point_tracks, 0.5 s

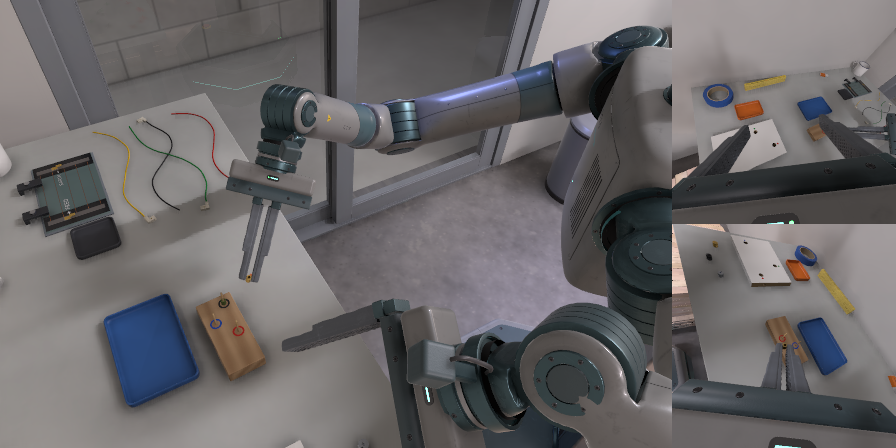R -134 75 834, -24 97 7, -96 -23 -15, 7. L -28 183 505, -74 35 58, -14 -92 37, 128. Camera 762, 0 -67 -74
0: (267.1, 196.8, 0.826)
1: (257.6, 273.2, 0.836)
2: (240.4, 269.4, 0.832)
10: (410.0, 396.5, 0.436)
11: (296.8, 338.9, 0.532)
12: (315.8, 504.1, 0.477)

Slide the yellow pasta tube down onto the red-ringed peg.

0: (261.9, 202.7, 0.835)
1: (255.5, 279.3, 0.839)
2: (240.0, 275.6, 0.844)
10: (409.9, 396.3, 0.436)
11: (296.8, 338.7, 0.533)
12: (315.6, 503.9, 0.477)
